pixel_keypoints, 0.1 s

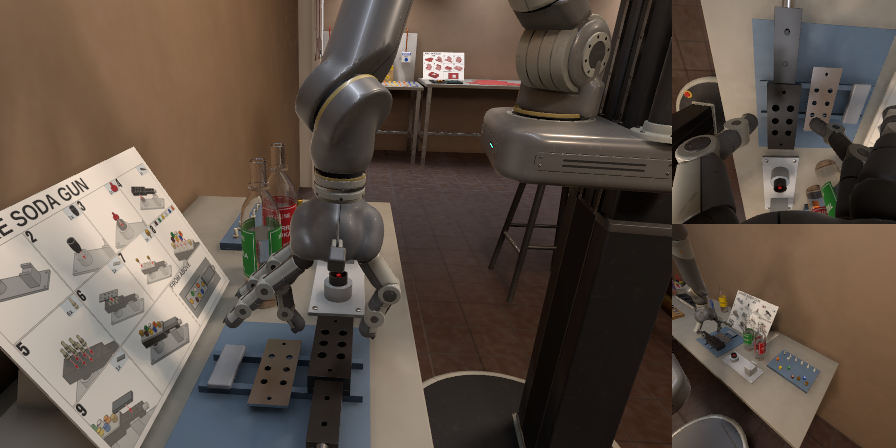R -5 127 596, -5 92 39, -100 -7 4, 71, tips 0 -48 176, 30 124 157, 0 46 178, -30 125 157. Base. Camera 451, 2 -92 -39

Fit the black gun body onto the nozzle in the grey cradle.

R500540514531663512460655513t500500500i500500500m500500500r500500501 B500500500
